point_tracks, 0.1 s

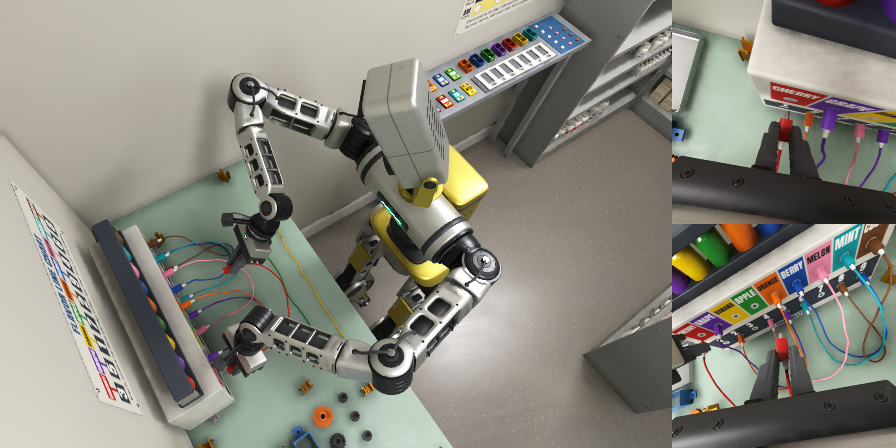R -257 105 1133, -57 69 45, -41 -71 57, 14. L -245 343 1088, -39 64 66, -56 -74 37, 14. Base. Camera 1277, 5 -48 -88
0: (256.1, 232.6, 1.079)
1: (234.3, 270.1, 1.123)
2: (230.5, 259.8, 1.142)
10: (246.5, 342.4, 1.009)
11: (230.1, 359.3, 1.095)
12: (236.8, 371.4, 1.082)
base: (0.000, 0.000, 0.000)

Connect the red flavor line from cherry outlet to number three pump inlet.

0: (256.1, 232.6, 1.079)
1: (233.5, 268.0, 1.127)
2: (231.3, 261.9, 1.139)
10: (244.6, 343.4, 1.006)
11: (229.7, 362.8, 1.090)
12: (233.7, 369.9, 1.082)
